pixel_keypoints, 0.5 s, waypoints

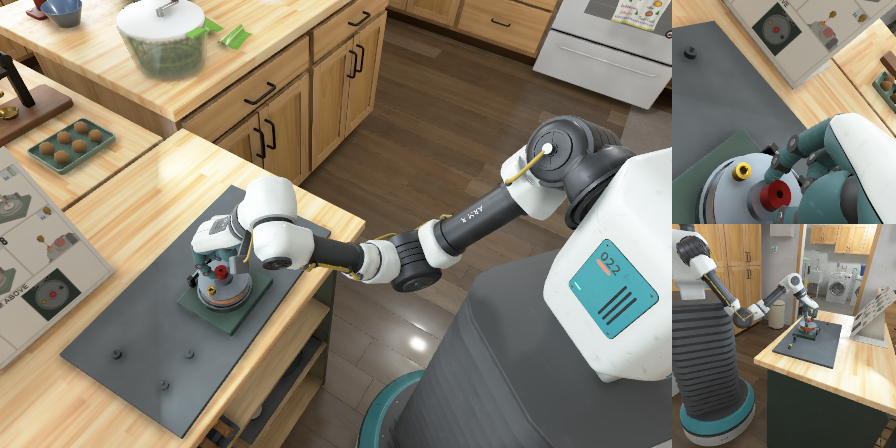R -213 85 820, -5 63 77, -98 -19 9, 3, tips 5 34 125, 26 60 126, 7 45 70, -10 42 62, -22 40 56. Camera 798, 6 -63 -77

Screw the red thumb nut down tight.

R374507500390569501381566500t514510496i492491496m500500499r500500499l500500500
